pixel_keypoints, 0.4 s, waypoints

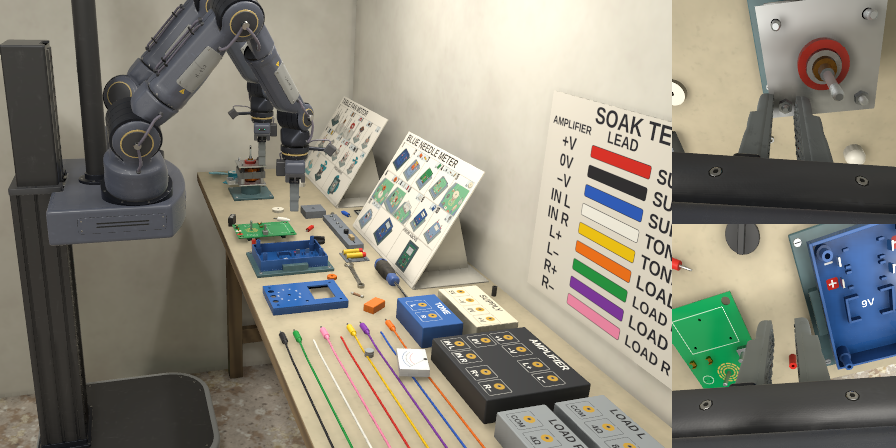R -104 -48 1709, -3 94 33, 8 34 -94, 16. L -226 -195 2104, -4 94 33, -10 -34 94, 16. Base. Camera 646, 3 -94 -34

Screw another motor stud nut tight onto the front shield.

R458400500 L426346500426403497426405504 B500500500
